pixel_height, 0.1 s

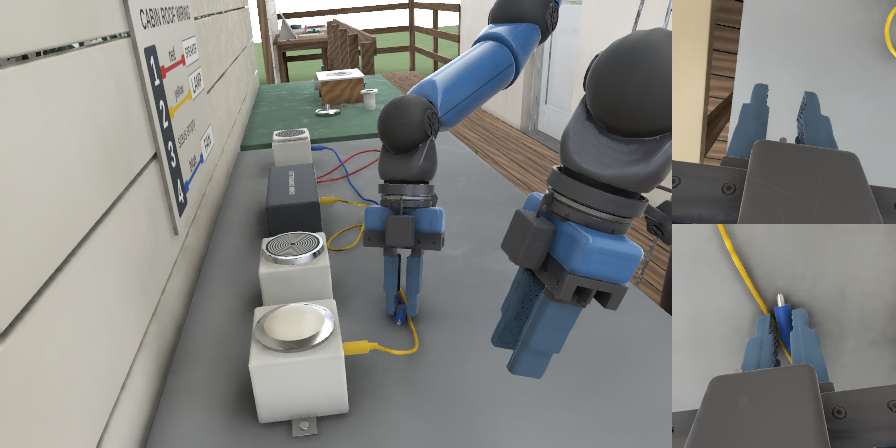R 56 365 565, -9 94 -33, -96 0 27, 15. L 133 285 362, -34 94 -3, -9 0 100, 26. Base. Camera 383, -3 40 92, 100 8 0

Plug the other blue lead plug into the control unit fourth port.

R402303017500500500485 B500500500
